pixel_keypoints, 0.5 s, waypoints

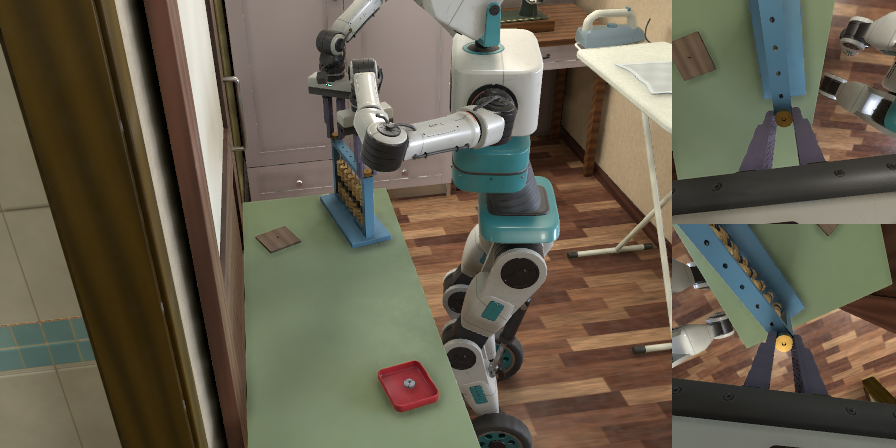R 0 -251 2051, 5 85 53, -89 -20 41, 22. L 78 -134 1854, 5 85 52, 93 -23 28, 23. Base. Camera 1081, -5 -85 -53

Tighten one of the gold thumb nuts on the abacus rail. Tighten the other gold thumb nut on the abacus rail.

R497304501508367499490361502 L528355500541416501519423500 B500500500
